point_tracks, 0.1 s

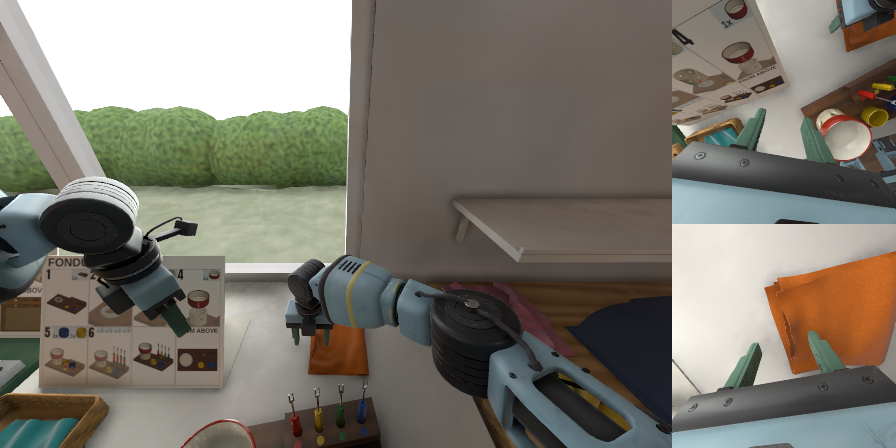R -64 304 588, -2 88 48, 100 3 -1, 65. L -275 159 378, 0 82 57, 82 33 -47, 50. Base. Head 0 29. Camera 577, 0 -88 -48
0: (309.2, 306.7, 0.531)
1: (294.4, 338.1, 0.589)
2: (326.9, 339.2, 0.588)
10: (135.3, 267.1, 0.309)
11: (182.0, 328.7, 0.361)
12: (162.1, 306.9, 0.394)
base: (0.000, 0.000, 0.000)
head: (0.000, 0.499)

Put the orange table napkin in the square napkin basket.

0: (304.7, 303.3, 0.525)
1: (290.3, 335.2, 0.583)
2: (323.1, 336.3, 0.582)
10: (135.2, 267.1, 0.308)
11: (182.0, 328.7, 0.361)
12: (162.1, 307.0, 0.394)
head: (0.002, 0.500)
